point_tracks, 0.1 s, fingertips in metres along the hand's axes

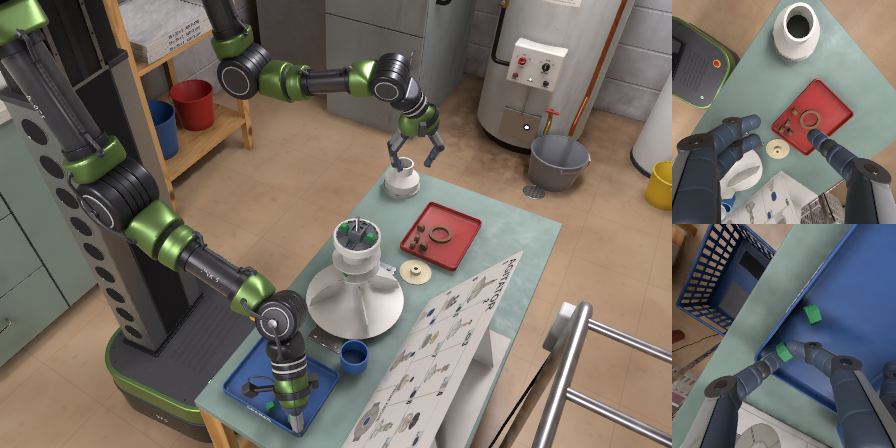R -76 359 987, 0 71 71, -20 -69 69, 50, tips 0 -9 144, 12 11 146, -12 104 128. L 182 -145 1235, 0 70 71, 100 -5 5, 51, tips 0 34 146, 12 -33 146, -12 -33 146. Base. Camera 1722, 0 -70 -71
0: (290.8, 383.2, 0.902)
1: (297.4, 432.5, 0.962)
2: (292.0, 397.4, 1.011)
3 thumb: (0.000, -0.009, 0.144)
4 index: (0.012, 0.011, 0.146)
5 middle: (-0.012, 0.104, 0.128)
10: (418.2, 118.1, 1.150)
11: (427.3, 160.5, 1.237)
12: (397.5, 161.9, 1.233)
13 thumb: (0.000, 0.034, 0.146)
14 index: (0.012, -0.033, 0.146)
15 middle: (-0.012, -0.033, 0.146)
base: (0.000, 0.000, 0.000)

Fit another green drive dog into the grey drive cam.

0: (290.5, 380.4, 0.895)
1: (296.6, 426.3, 0.961)
2: (292.4, 398.7, 0.999)
3 thumb: (0.000, -0.004, 0.142)
4 index: (0.012, 0.003, 0.143)
5 middle: (-0.012, 0.103, 0.128)
10: (418.2, 118.2, 1.150)
11: (427.3, 160.5, 1.237)
12: (397.5, 162.0, 1.233)
